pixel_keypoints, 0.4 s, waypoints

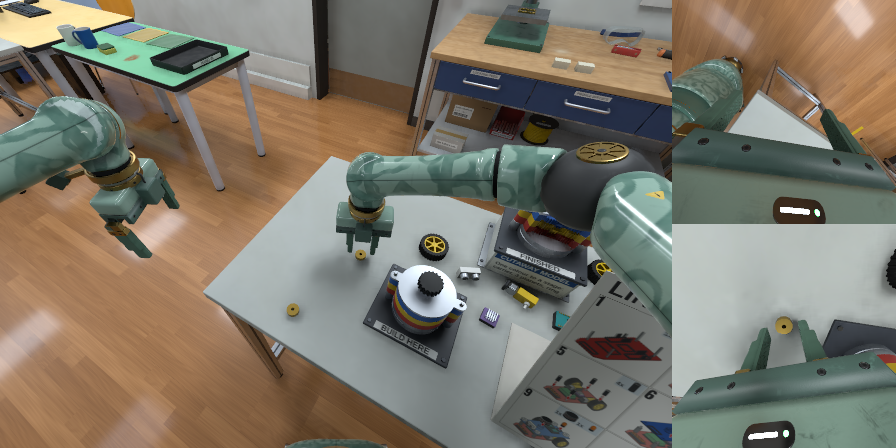R 58 54 648, 0 65 76, 99 9 -8, 40. L -340 4 545, 0 64 77, 7 -77 64, 110. Base. Head 0 50. Camera 569, 0 -64 -77

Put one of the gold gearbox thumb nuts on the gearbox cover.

R527491528511540524536544524 L287431500 B500500500 E499501
